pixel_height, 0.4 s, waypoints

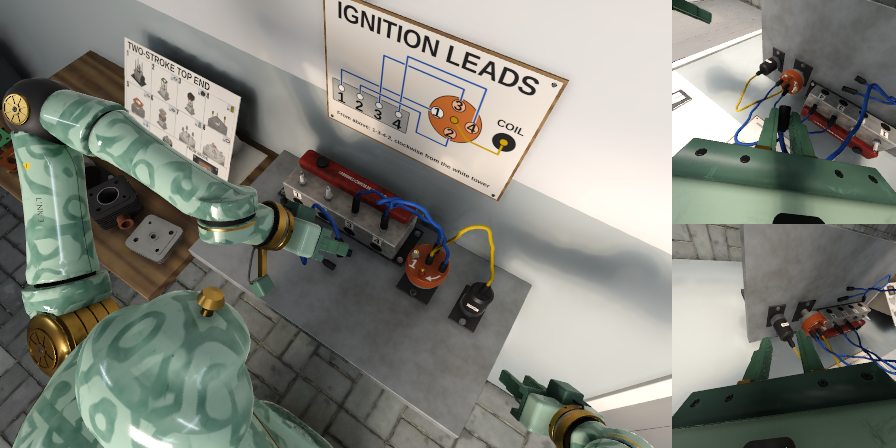R 296 739 127, -16 77 62, -94 -32 15, 35. L -8 610 315, 66 74 15, -68 49 55, 16. Base. Camera 948, -1 86 51, 100 1 0

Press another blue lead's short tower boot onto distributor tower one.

R517381210500500500500 L369264364533551495484 B500500500
